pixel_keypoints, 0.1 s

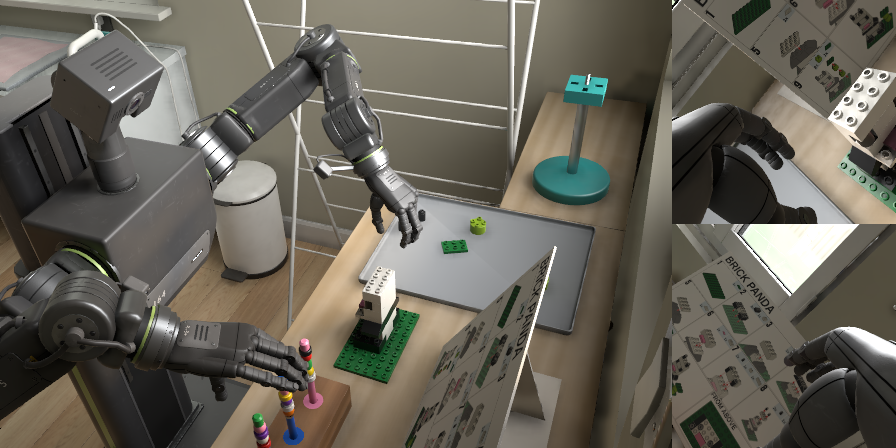R -83 172 717, 41 71 57, 91 -34 -23, 81, tips 13 -10 103, 18 89 104, 3 90 105, -11 90 102, -24 88 86. L 97 17 1113, 7 79 60, -75 -36 56, 41, tips 12 -12 104, 20 -66 105, 5 -66 105, -8 -34 54, -18 -34 48. Base. Camera 854, -8 -79 -61

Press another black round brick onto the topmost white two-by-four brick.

R366628500384751500464713500 L563403549553477549575500545t500500500i500501500m500500500r500500500l500500501 B500500500
